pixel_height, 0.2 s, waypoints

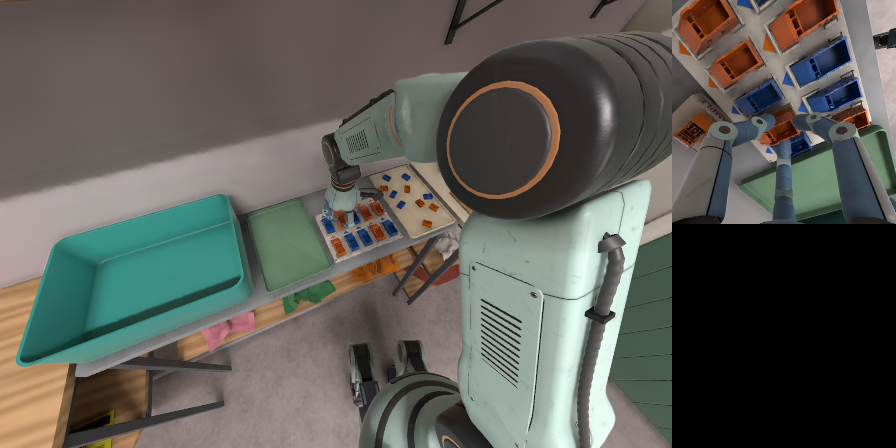R 20 547 390, 2 100 0, -60 1 -80, 26, tips 0 -20 147, 17 11 146, -19 11 147. Camera 592, 0 83 56, 100 0 0

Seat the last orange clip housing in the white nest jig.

R342219040502499501485t500505498i496497498m506495498
